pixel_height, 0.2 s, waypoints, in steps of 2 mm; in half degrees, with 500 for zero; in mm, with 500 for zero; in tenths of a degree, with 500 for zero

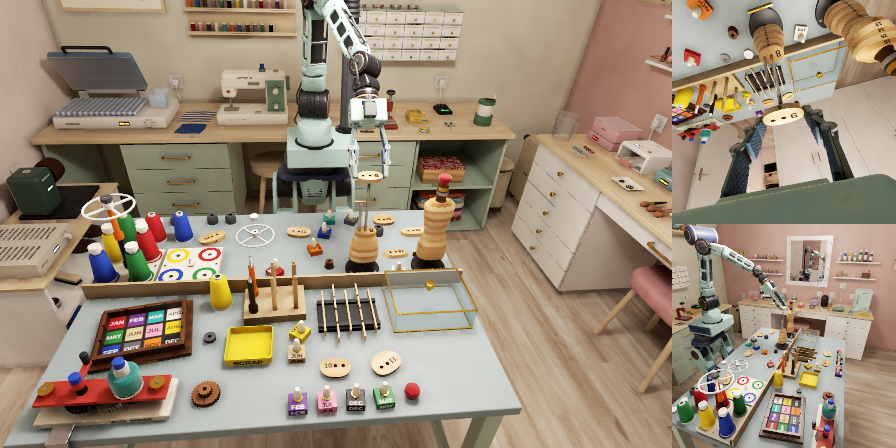R 102 490 960, 6 77 -63, 100 0 9, 65. Base. Camera 1683, 2 57 82, 100 -3 0

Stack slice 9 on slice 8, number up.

R368172593500500500493 B500500500
